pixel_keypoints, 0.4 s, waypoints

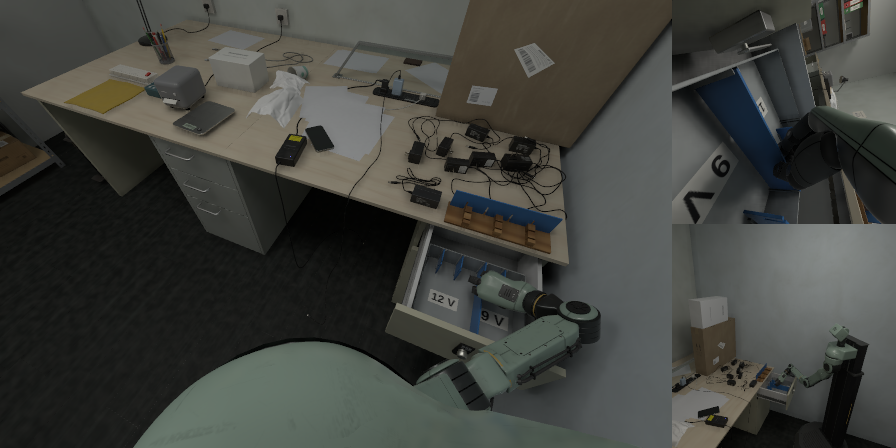R 444 193 852, 18 5 98, -90 -39 19, 0, tips 19 45 148, 30 63 150, 8 65 150, -13 52 67. Base. Head -18 52. Camera 858, 0 -62 -79

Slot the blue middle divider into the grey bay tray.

R658606505646596504640592505t501500500i500499500m500499500r500500500 B500500500
